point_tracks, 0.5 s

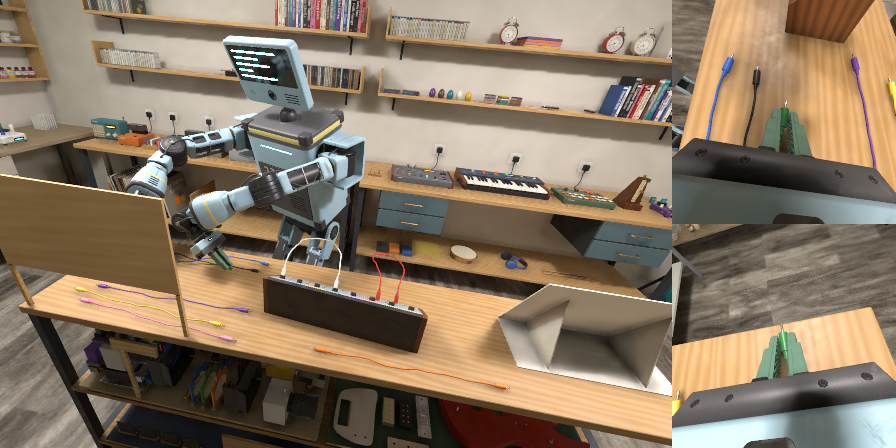R -842 77 1142, -73 55 40, 14 -45 88, 11. L -387 146 1092, 60 78 19, -33 45 -83, 11. Base. Camera 719, 8 -88 -47
0: (122.5, 226.1, 1.094)
1: (104.3, 246.0, 1.129)
2: (110.9, 241.7, 1.156)
10: (202.9, 238.1, 1.070)
11: (223.1, 266.6, 1.080)
12: (228.5, 261.7, 1.105)
base: (0.000, 0.000, 0.000)

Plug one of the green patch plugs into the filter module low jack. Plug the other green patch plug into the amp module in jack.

0: (112.4, 187.0, 1.032)
1: (99.8, 213.2, 1.072)
2: (103.5, 210.4, 1.090)
10: (202.9, 201.6, 1.010)
11: (219.8, 234.5, 1.024)
12: (225.1, 231.6, 1.035)
